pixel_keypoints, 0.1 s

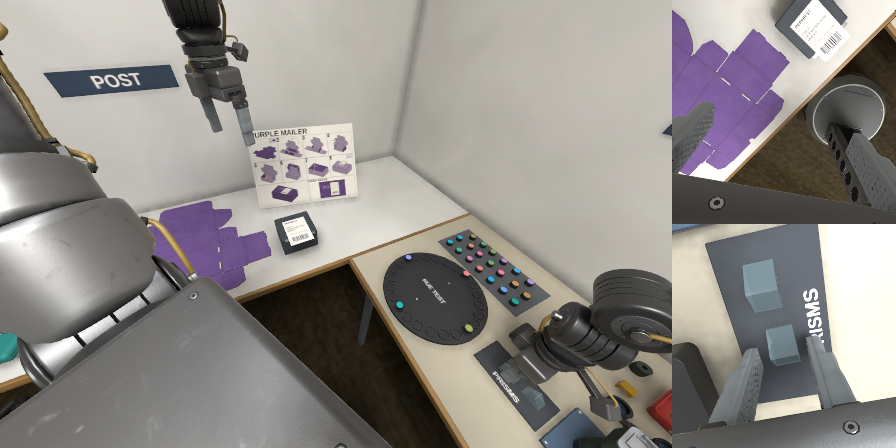R 393 321 493, -1 72 69, -90 30 -32, 38. L -228 -200 491, 0 72 69, 80 42 -44, 110. Base. Head 37 44. Camera 1464, 0 -72 -69

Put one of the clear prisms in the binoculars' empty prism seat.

R711692511683709509666727510 L375263500 B500500500
